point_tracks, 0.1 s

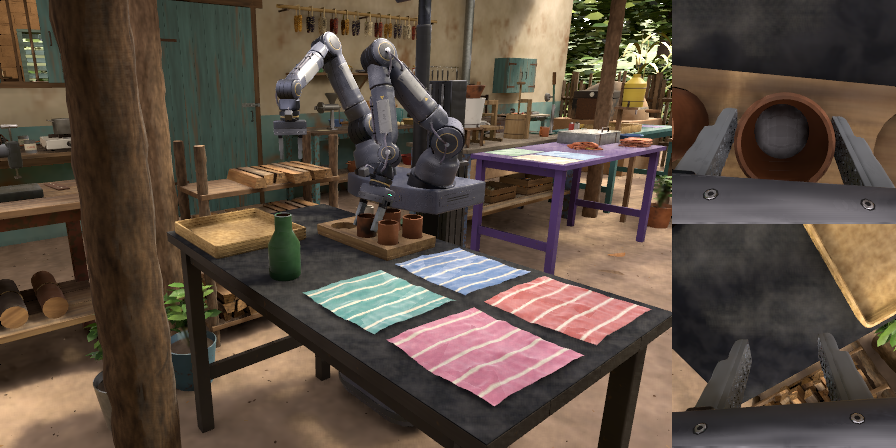R -157 -239 1714, 1 96 27, -99 5 -13, 51. L 91 2 1499, -33 95 0, -61 -21 76, 70. Base. Camera 480, -1 -96 -27
0: (288.8, 119.6, 1.681)
1: (300.1, 154.3, 1.719)
2: (279.8, 154.9, 1.710)
10: (377.7, 186.5, 1.499)
11: (355.4, 220.6, 1.533)
12: (374.7, 226.8, 1.465)
base: (0.000, 0.000, 0.000)

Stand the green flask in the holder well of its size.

0: (288.8, 119.6, 1.682)
1: (300.1, 154.3, 1.719)
2: (279.8, 154.9, 1.710)
10: (378.1, 181.6, 1.496)
11: (355.8, 215.9, 1.530)
12: (375.2, 221.9, 1.462)
